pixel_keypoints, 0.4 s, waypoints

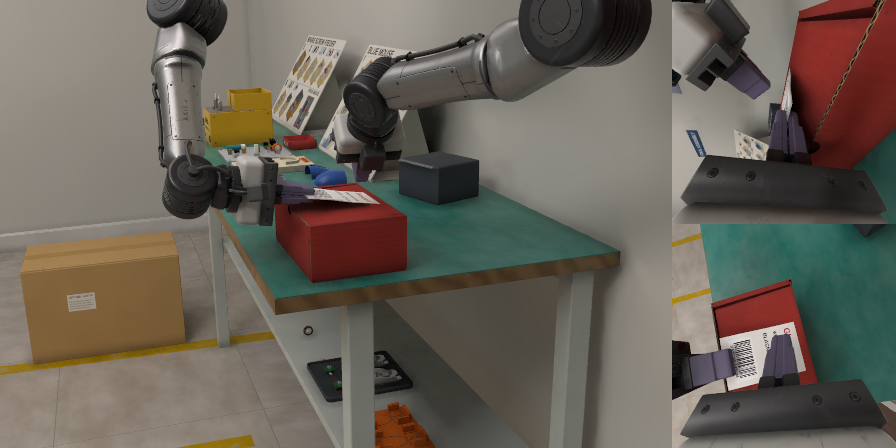R 38 -86 1195, -12 53 84, 98 -8 19, 0. L -49 -47 1184, 95 4 32, -12 96 24, 0. Base. Camera 395, -3 -96 -28

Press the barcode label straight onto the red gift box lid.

R533368517514440515530438515 L389451500466465500468450501 B500500500
